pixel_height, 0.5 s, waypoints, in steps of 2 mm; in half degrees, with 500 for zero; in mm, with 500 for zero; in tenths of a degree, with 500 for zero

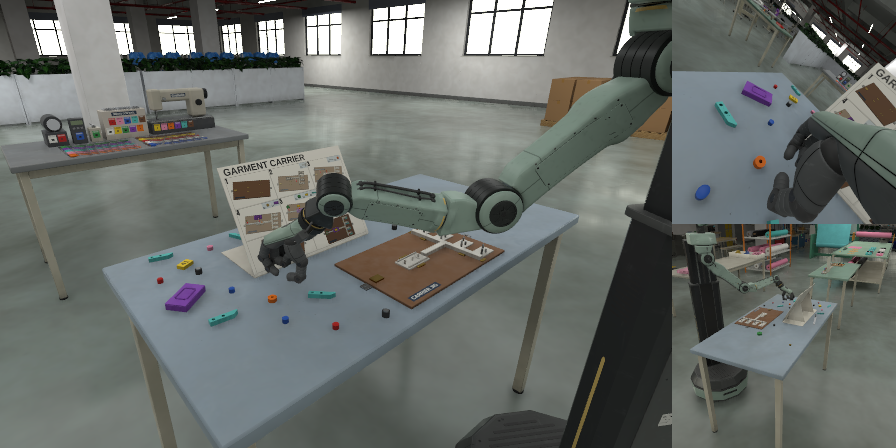R -125 486 807, -2 100 3, -85 -3 53, 13, tips 23 33 127, 24 77 129, 8 52 88, -13 48 78. Base. Camera 1387, 0 40 92, 100 0 0

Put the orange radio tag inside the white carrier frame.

R271291435499498502503t500499501i500504501m500500502r500500502 B500500500
